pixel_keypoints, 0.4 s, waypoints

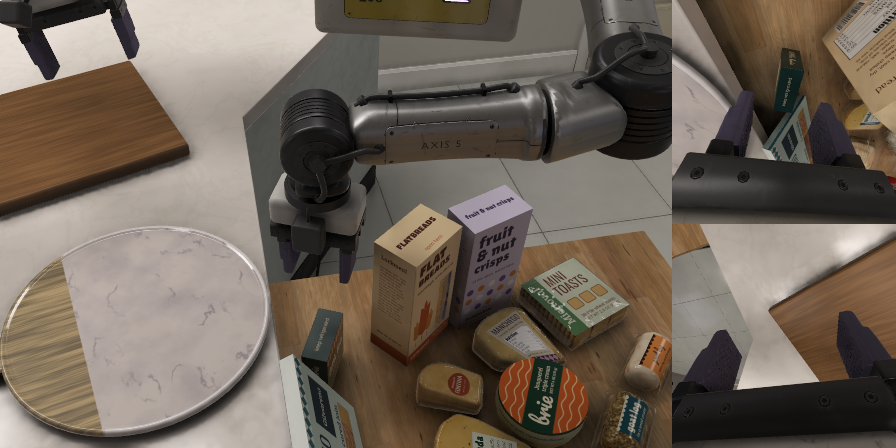R -301 -207 869, 23 77 60, -97 23 7, 94. L -19 41 819, 0 73 68, 97 17 -19, 55. Base. Camera 761, -1 -73 -68

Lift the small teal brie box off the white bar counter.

R209119500 L489541566520653560461635559 B500500500
